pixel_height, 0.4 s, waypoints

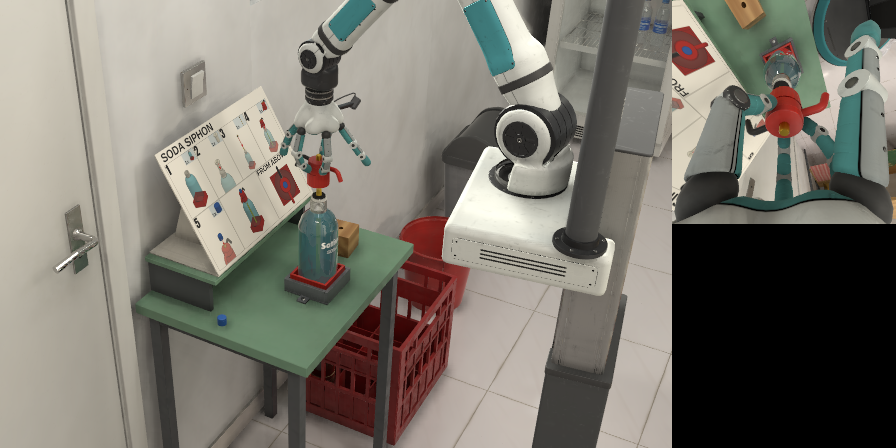R -18 977 1793, 0 100 -1, -28 0 -96, 40, tips 0 -27 146, 100 -32 140, 17 23 146, -16 23 146, -89 -29 145. Camera 1311, 1 53 85, 100 -2 0

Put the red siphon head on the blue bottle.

R318162330501492500485t500522488i500500500m488481489r512483490l500500500
